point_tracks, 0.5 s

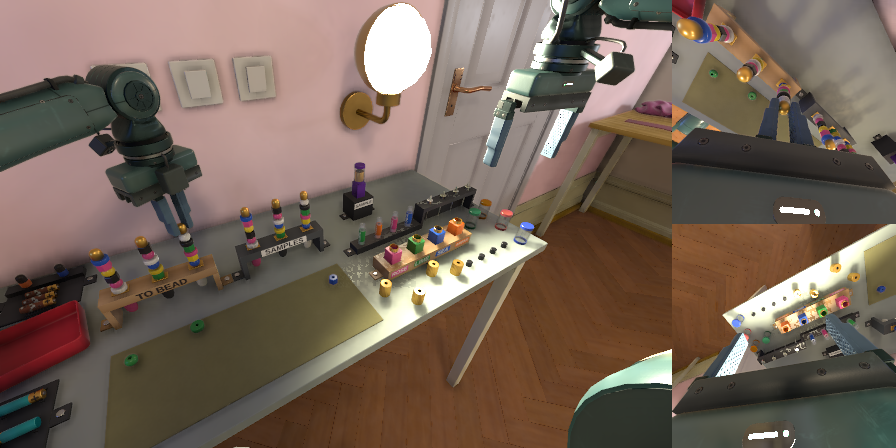R 303 -115 456, 0 81 59, -96 17 -24, 110. L -269 1 481, 0 80 59, 49 -52 70, 15. Base. Camera 1208, 0 -81 -59
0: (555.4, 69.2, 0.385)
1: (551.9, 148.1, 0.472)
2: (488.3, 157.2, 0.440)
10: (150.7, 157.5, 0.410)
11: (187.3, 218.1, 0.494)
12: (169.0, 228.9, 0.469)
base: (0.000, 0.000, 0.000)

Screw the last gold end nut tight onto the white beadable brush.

0: (555.0, 69.1, 0.385)
1: (551.6, 147.9, 0.472)
2: (488.0, 157.1, 0.441)
10: (151.2, 159.5, 0.412)
11: (184.6, 225.0, 0.482)
12: (173.3, 224.5, 0.484)
